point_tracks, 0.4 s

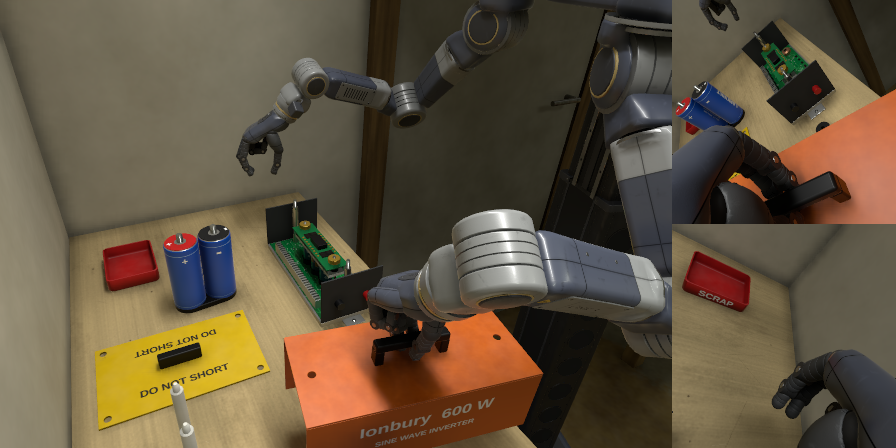R -173 -129 1074, -2 86 52, -100 0 -4, 38, tips 15 20 124, 24 73 125, 6 73 125, -10 40 66, -22 39 59. L 94 150 574, -2 86 52, 41 48 -78, 4, tips 15 -36 125, 25 -55 126, 6 -55 126, -10 -43 57, -22 -41 53. Base. Camera 611, 3 -86 -51
0: (258.0, 118.4, 1.012)
1: (273.6, 168.2, 1.076)
2: (248.8, 168.1, 1.073)
3: (0.015, 0.020, 0.124)
4: (0.024, 0.073, 0.125)
5: (0.006, 0.073, 0.125)
6: (-0.010, 0.040, 0.066)
7: (-0.022, 0.039, 0.059)
10: (421.2, 265.2, 0.512)
11: (415.1, 349.4, 0.564)
12: (404.7, 336.2, 0.583)
13: (0.015, -0.036, 0.125)
14: (0.025, -0.055, 0.126)
15: (0.006, -0.055, 0.126)
16: (-0.010, -0.043, 0.057)
17: (-0.022, -0.041, 0.053)
base: (0.000, 0.000, 0.000)

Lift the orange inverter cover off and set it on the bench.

0: (258.1, 118.3, 1.013)
1: (273.7, 168.1, 1.076)
2: (248.8, 168.0, 1.074)
3: (0.015, 0.021, 0.124)
6: (-0.010, 0.040, 0.065)
7: (-0.021, 0.039, 0.059)
10: (416.0, 305.1, 0.542)
11: (409.6, 380.3, 0.596)
12: (401.5, 369.2, 0.612)
13: (0.016, -0.043, 0.122)
14: (0.023, -0.050, 0.124)
15: (0.006, -0.051, 0.124)
17: (-0.021, -0.040, 0.053)
